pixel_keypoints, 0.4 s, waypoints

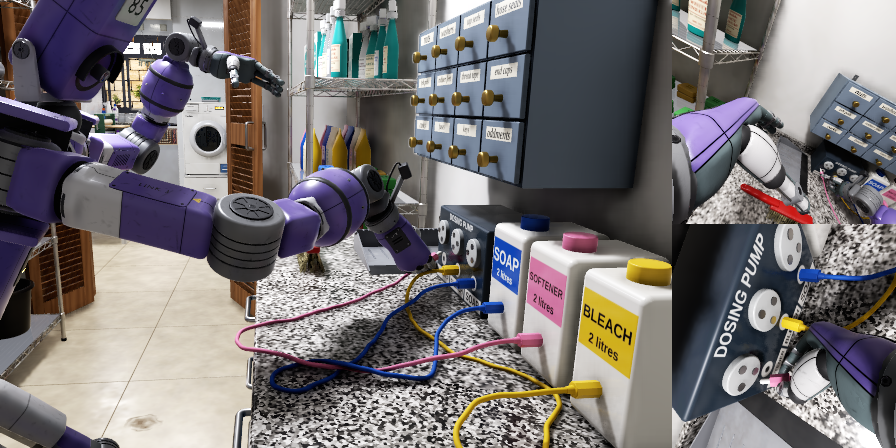R 182 65 1058, 47 27 84, 38 80 -47, 2, tips 10 37 123, 15 62 125, 6 45 63, -11 43 56. L -181 -327 1256, 52 65 -55, -80 14 -59, 96, tips 15 12 123, 21 -106 124, 4 -106 125, -13 -107 122. Base. Camera 338, 2 -98 -21

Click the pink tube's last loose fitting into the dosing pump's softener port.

R572525500591542499595552501t511524490i505476490m500500500r500499500 L400252500 B500500500
